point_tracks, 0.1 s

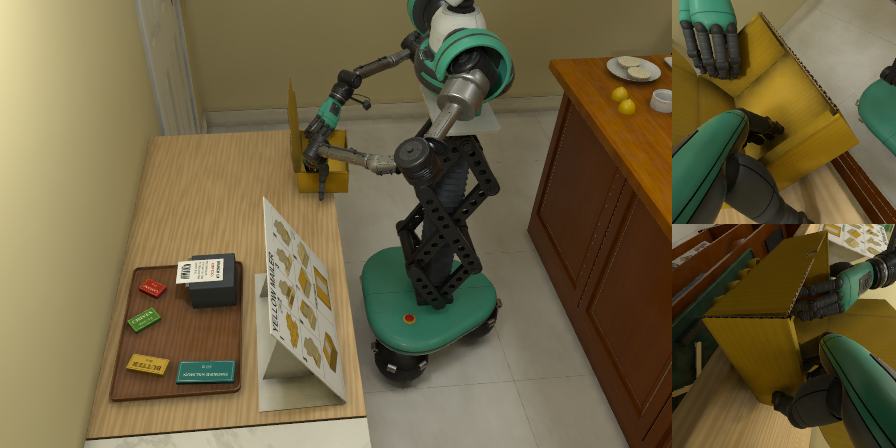R -72 -285 2131, -66 57 49, 1 66 -75, 13, tips 15 42 123, 21 72 125, 4 69 125, -12 66 122, -28 68 110. L -45 -118 1983, -1 79 61, 1 61 -79, 96, tips 15 12 123, 21 -104 125, 4 -106 125, -13 -107 121, -28 -104 102. Base. Camera 2126, 0 -75 -66
0: (337.4, 112.8, 2.073)
1: (313.3, 133.7, 2.144)
2: (313.1, 139.3, 2.119)
3: (0.015, 0.042, 0.123)
4: (0.021, 0.072, 0.125)
5: (0.004, 0.069, 0.125)
6: (-0.012, 0.066, 0.122)
7: (-0.028, 0.068, 0.110)
10: (320.4, 151.0, 1.909)
11: (320.3, 195.6, 1.937)
12: (320.5, 174.1, 2.029)
13: (0.015, 0.012, 0.123)
14: (0.021, -0.104, 0.125)
15: (0.004, -0.106, 0.125)
16: (-0.013, -0.107, 0.121)
17: (-0.028, -0.104, 0.102)
base: (0.000, 0.000, 0.000)

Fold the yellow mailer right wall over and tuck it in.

0: (337.4, 112.7, 2.071)
1: (313.2, 134.8, 2.137)
2: (313.2, 138.2, 2.122)
3: (0.020, 0.077, 0.102)
4: (0.020, 0.050, 0.119)
5: (0.004, 0.056, 0.121)
6: (-0.012, 0.061, 0.120)
7: (-0.028, 0.067, 0.110)
10: (320.4, 153.2, 1.915)
11: (320.6, 197.8, 1.939)
12: (320.9, 177.2, 2.033)
14: (0.021, -0.106, 0.125)
15: (0.005, -0.102, 0.127)
